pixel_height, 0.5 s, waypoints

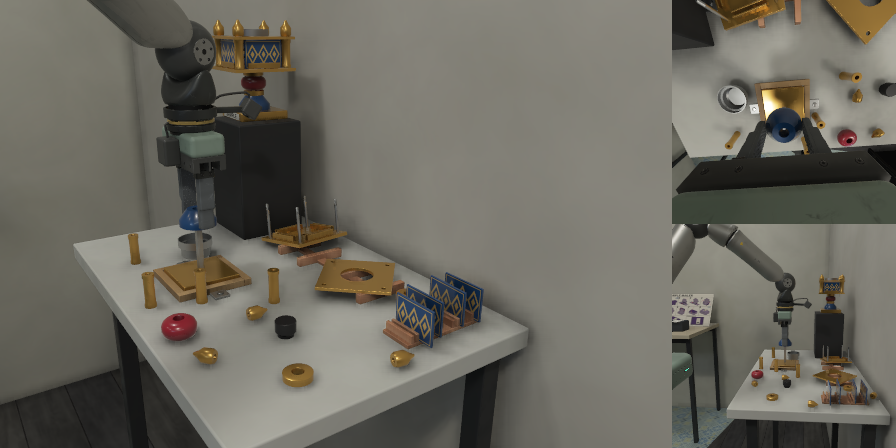R -195 256 786, 0 100 0, 57 0 -82, 51. Base. Camera 357, 0 32 95, 100 -1 0

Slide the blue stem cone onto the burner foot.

R200257035500500500490 B500500500
